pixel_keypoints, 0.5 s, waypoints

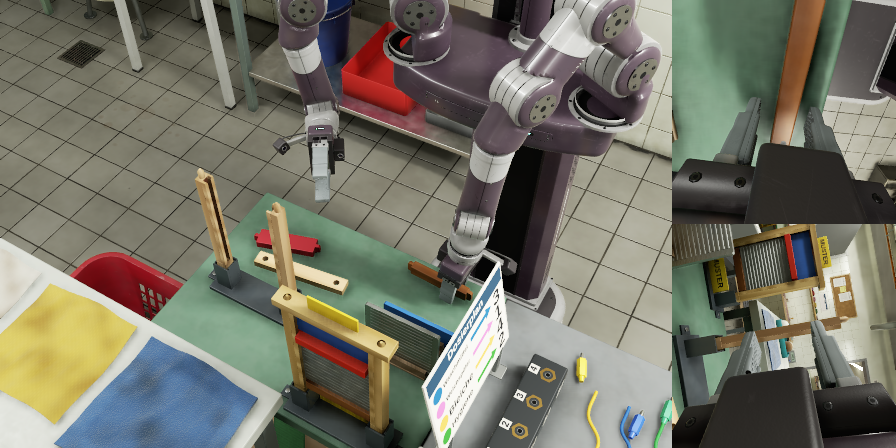R -28 -75 1494, 1 76 -65, -6 -65 -76, 54. L 240 129 1579, -4 61 79, 58 -63 51, 47. Base. Camera 1305, -5 -65 -76

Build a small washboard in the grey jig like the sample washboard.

R485377500 L626542499618587492614597507 B500500500
